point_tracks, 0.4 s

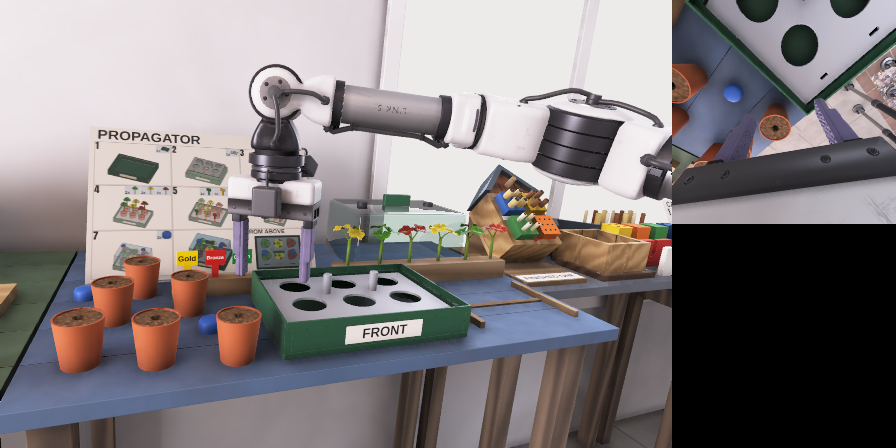R -84 59 596, -6 98 20, 98 10 -16, 76. Base. Camera 301, 8 -97 -21
0: (275.0, 177.7, 0.572)
1: (237.8, 263.6, 0.604)
2: (306.9, 271.8, 0.588)
base: (0.000, 0.000, 0.000)

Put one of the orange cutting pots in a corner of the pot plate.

0: (240.0, 189.9, 0.535)
1: (204.6, 279.0, 0.573)
2: (272.9, 291.7, 0.546)
